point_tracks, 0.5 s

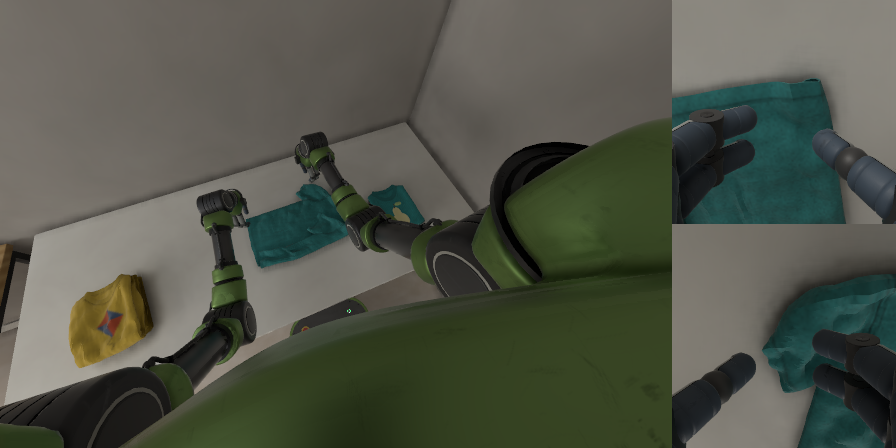R -118 -216 969, 0 43 90, 64 69 -33, 34, tips 0 -26 146, 12 25 147, -12 25 146. L -361 -26 893, 0 43 90, -8 -90 43, 34, tips 0 26 145, 12 -25 147, -12 -25 146. Base. Camera 881, 0 -43 -90
0: (304.4, 153.5, 0.860)
1: (304.1, 169.3, 0.978)
2: (311.6, 177.1, 0.960)
3: (0.000, -0.026, 0.146)
4: (0.012, 0.025, 0.147)
5: (-0.012, 0.025, 0.146)
10: (231.9, 200.8, 0.785)
11: (245.0, 210.5, 0.905)
12: (243.7, 222.5, 0.882)
13: (0.000, 0.026, 0.145)
14: (0.012, -0.025, 0.147)
15: (-0.012, -0.025, 0.146)
base: (0.000, 0.000, 0.000)

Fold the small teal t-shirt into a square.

0: (304.6, 158.7, 0.892)
1: (304.8, 174.0, 1.010)
2: (312.3, 182.0, 0.988)
3: (0.000, -0.028, 0.145)
4: (0.012, 0.027, 0.147)
5: (-0.012, 0.027, 0.146)
10: (237.5, 200.7, 0.832)
11: (249.4, 210.9, 0.951)
12: (248.0, 222.7, 0.924)
13: (0.000, 0.028, 0.146)
14: (0.012, -0.027, 0.147)
15: (-0.012, -0.026, 0.146)
